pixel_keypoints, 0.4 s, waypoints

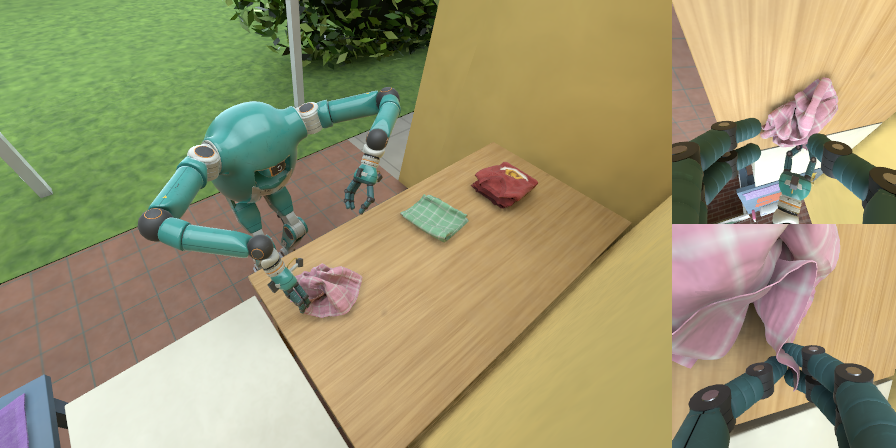R -105 252 973, 45 79 41, 63 3 -77, 0, tips 0 -6 147, 12 5 148, -12 7 148. L 70 -58 1090, -28 94 20, 64 34 -69, 37, tips 0 28 146, 12 -26 147, -12 -26 147. Base. Camera 1763, 2 -65 -76

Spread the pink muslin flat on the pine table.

R444558466463604462467605462t500523487i500482491m500481491 L529423500524476503515471497t500500500i500500500m500500500 B500500500
